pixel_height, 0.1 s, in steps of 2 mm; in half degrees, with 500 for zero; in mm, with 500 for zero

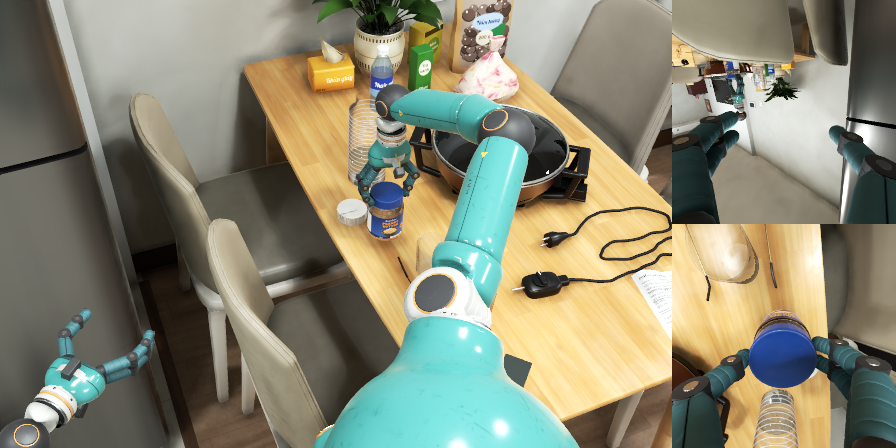R 107 1059 1225, -2 100 0, -97 -2 -26, 64, tips 0 -43 145, 12 37 146, -12 39 147. L -364 970 783, 34 6 94, -93 -13 35, 101, tips 0 59 145, 12 -59 147, -12 -59 147. Camera 1955, 0 68 73, 100 0 0

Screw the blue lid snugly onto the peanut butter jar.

R387201436501500500485t500528494i500477495m500476495 L115329492500500500501t500500500i500500500m500500500
